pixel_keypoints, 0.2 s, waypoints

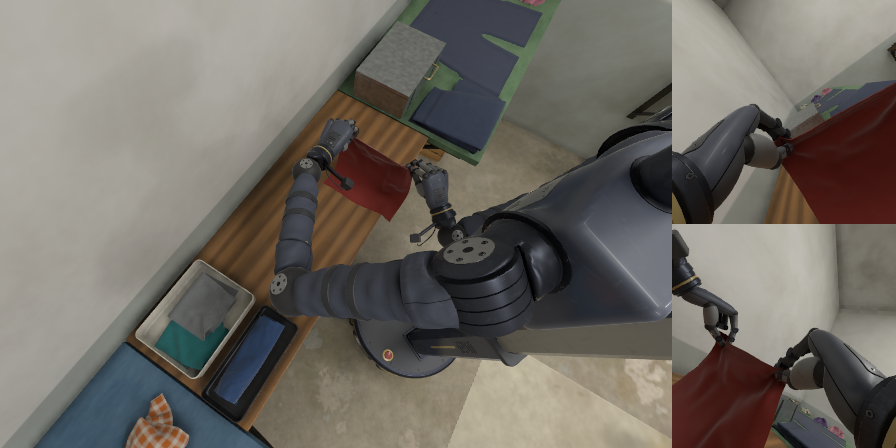R 214 -161 853, -40 -68 62, -8 -64 -76, 0, tips 14 41 125, 21 49 125, 8 50 126, -10 43 56, -22 42 51. L 46 -260 883, 33 -28 90, -41 82 40, 0, tips 16 -43 123, 23 -54 125, 6 -52 124, -10 -43 56, -22 -42 51. Base. Camera 876, 7 -38 -92

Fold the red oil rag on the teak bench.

R599452523575418521575410521t503525490i498488495m497488493r500500500l500500500 L504369524514373523518361519t501484493i498508496m499507496r500500500l501501500
